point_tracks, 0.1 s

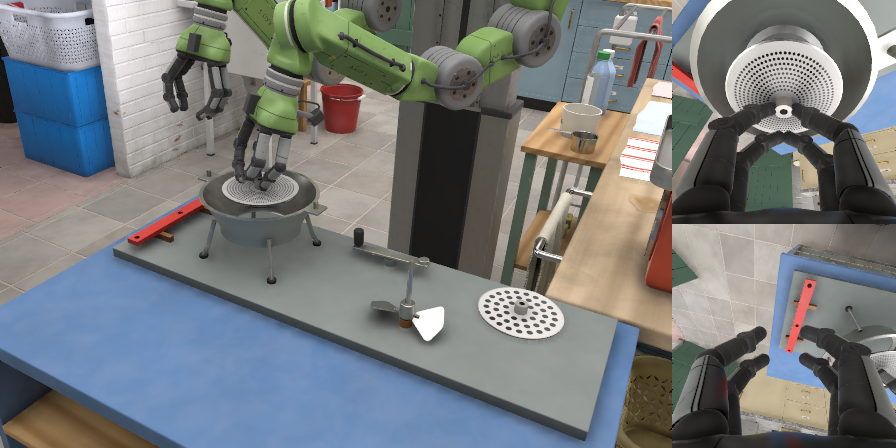R -266 -214 1157, -26 93 28, 93 31 -19, 37, tips 18 -27 147, 18 26 147, -18 26 147, -18 -26 147. L -138 -76 1022, -34 89 31, 46 45 -77, 13, tips 18 14 146, 18 -15 146, -18 -6 143, -18 6 143. Base. Camera 595, 4 -87 -48
0: (204.4, 42.2, 1.124)
1: (178.1, 103.2, 1.162)
2: (205.3, 111.7, 1.152)
3: (0.018, -0.027, 0.147)
4: (0.018, 0.026, 0.147)
5: (-0.018, 0.026, 0.147)
6: (-0.018, -0.026, 0.147)
10: (273.6, 107.3, 0.985)
11: (254.4, 180.5, 1.010)
12: (247.2, 172.7, 1.035)
13: (0.018, 0.014, 0.146)
14: (0.018, -0.015, 0.146)
15: (-0.018, -0.006, 0.143)
16: (-0.018, 0.006, 0.143)
base: (0.000, 0.000, 0.000)

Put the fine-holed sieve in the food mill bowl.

0: (204.5, 42.3, 1.124)
1: (178.1, 103.2, 1.162)
2: (205.5, 111.8, 1.152)
10: (274.1, 125.0, 0.999)
11: (253.1, 195.0, 1.029)
12: (248.7, 189.9, 1.044)
13: (0.018, 0.001, 0.140)
14: (0.018, 0.005, 0.137)
15: (-0.018, 0.004, 0.138)
16: (-0.018, -0.004, 0.138)
